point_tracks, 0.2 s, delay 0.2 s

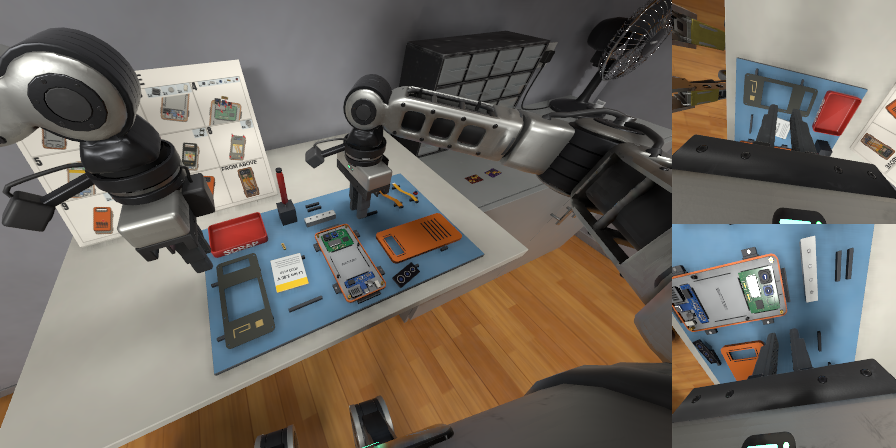R 46 -32 502, 0 68 74, -44 -66 61, 18. L -183 42 328, 0 68 74, -40 -68 62, 19. Base. Head -15 47. Camera 410, 0 -68 -74
0: (362.3, 156.2, 0.414)
1: (362.1, 213.1, 0.490)
2: (353.0, 201.7, 0.513)
10: (150.4, 183.9, 0.240)
11: (199.3, 243.9, 0.340)
12: (200.9, 265.5, 0.316)
base: (0.000, 0.000, 0.000)
head: (-0.260, 0.828)

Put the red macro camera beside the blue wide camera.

0: (406.8, 138.2, 0.455)
1: (400.7, 193.0, 0.532)
2: (389.4, 183.7, 0.554)
10: (150.7, 184.2, 0.240)
11: (199.4, 244.1, 0.341)
12: (201.1, 265.7, 0.317)
head: (-0.262, 0.828)
